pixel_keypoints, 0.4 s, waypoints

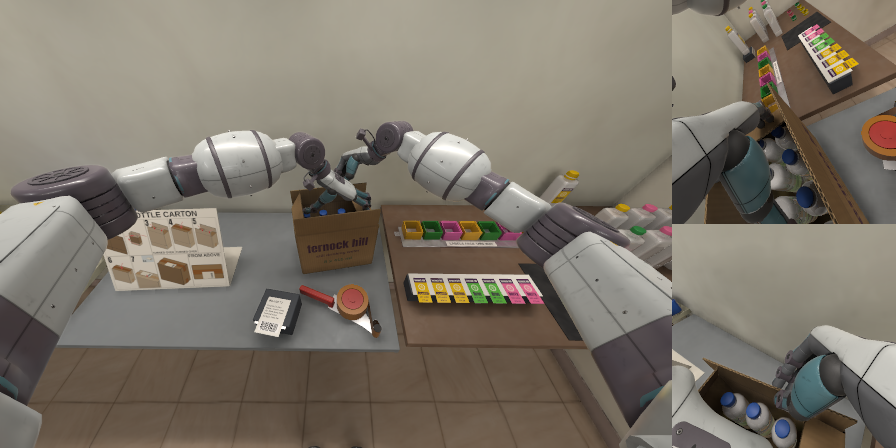R 12 -136 799, -45 81 38, -31 -54 78, 0, tips 22 48 152, 34 67 154, 9 67 155. L 4 -29 761, -15 69 71, -97 3 -23, 119, tips 17 45 128, 29 -160 131, 6 -160 131. Base. Head 0 46. Camera 1534, 0 -70 -71

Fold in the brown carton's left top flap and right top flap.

R518395507503444501500439511t501519493i497489496m498487493 L505443509479486508518485508t507498503i500502500m500500500 B500500500 E501500
